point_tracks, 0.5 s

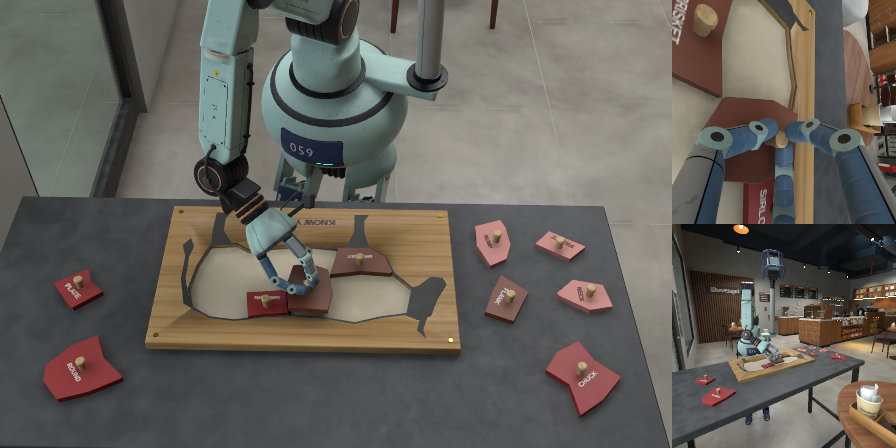R -48 103 1454, 61 79 8, -36 37 -86, 12, tips 0 -15 146, 8 5 144, -14 8 146. Base. Camera 1194, 0 -67 -74
0: (266.6, 228.0, 1.444)
1: (311.6, 276.9, 1.467)
2: (304.8, 284.5, 1.440)
3: (0.000, -0.015, 0.146)
4: (0.008, 0.005, 0.144)
5: (-0.014, 0.008, 0.146)
base: (0.000, 0.000, 0.000)

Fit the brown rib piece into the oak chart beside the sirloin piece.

0: (267.0, 231.8, 1.450)
1: (310.6, 281.8, 1.468)
2: (306.2, 286.7, 1.451)
3: (0.000, -0.008, 0.143)
4: (0.007, 0.004, 0.143)
5: (-0.008, 0.001, 0.142)
